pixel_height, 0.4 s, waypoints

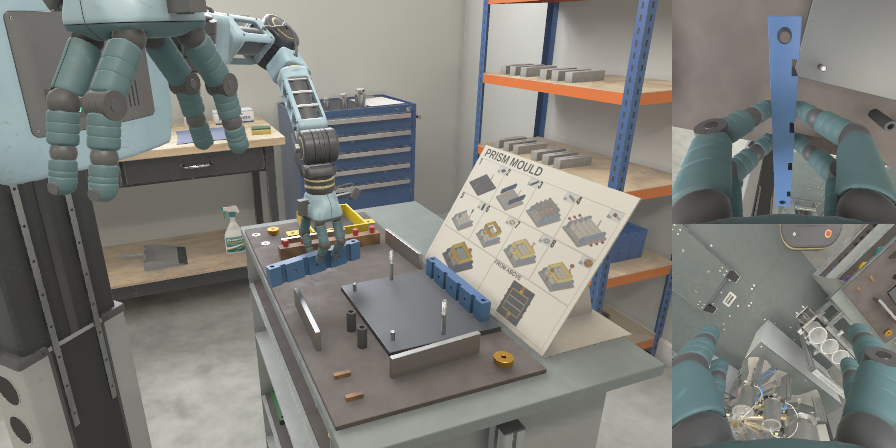R -130 83 362, 0 100 0, 46 0 89, 112, tips 19 -66 131, 19 66 131, -19 66 131, -19 -66 131. L -41 437 950, 0 100 0, 52 0 -85, 13, tips 18 14 130, 19 -15 131, -19 -15 131, -19 14 131. Base. Camera 539, -1 37 93, 100 3 0

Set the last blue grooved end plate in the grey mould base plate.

R158152456 L344259106500419500487t500476487i500536477m500536477r500464476 B500500500
